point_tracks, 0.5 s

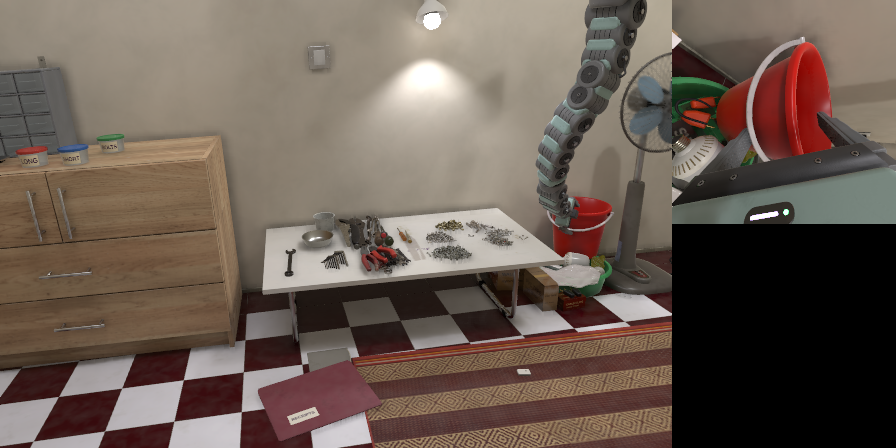R 1000 -22 2156, 60 21 77, 28 -96 4, 110. Base. Camera 1065, -6 -94 -34
0: (564.3, 211.5, 2.064)
1: (567.7, 232.7, 2.154)
2: (575.6, 203.1, 2.159)
base: (0.000, 0.000, 0.000)

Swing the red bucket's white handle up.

0: (564.4, 206.9, 2.054)
1: (567.6, 228.5, 2.144)
2: (575.6, 198.9, 2.150)
